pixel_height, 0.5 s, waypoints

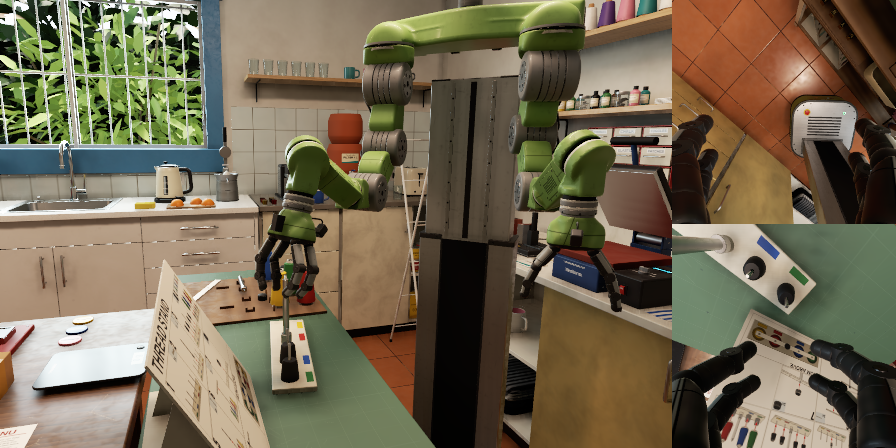R -102 278 825, -18 96 -22, 76 0 -65, 49, tips 19 -32 147, 18 33 147, -18 32 146, -18 -32 147. L 434 277 794, 0 100 0, -88 0 48, 126, tips 18 74 147, 18 -74 147, -18 -74 147, -18 74 147. Base. Camera 484, 0 18 98, 100 -1 0

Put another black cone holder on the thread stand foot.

R263257236504476498501t500501500i500500500m500500500r500500499 L568293207500500500500 B500500500
